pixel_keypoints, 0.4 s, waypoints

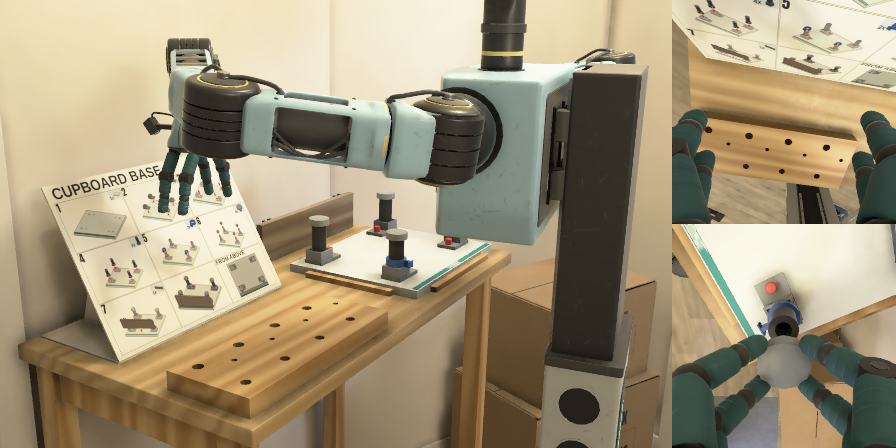R 285 -81 1771, 0 96 27, -55 -22 81, 23, tips 19 -19 130, 19 19 130, -19 19 130, -19 -19 131. L -228 -44 1287, 0 96 27, 40 -24 88, 112, tips 19 66 131, 19 -66 131, -19 -66 131, -19 66 131. Base. Camera 512, 0 -96 -27

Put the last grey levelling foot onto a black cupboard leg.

R627366499629447502620443496t500510497i500483494m500483494r500518494 L357349500382446500337472500 B500500500
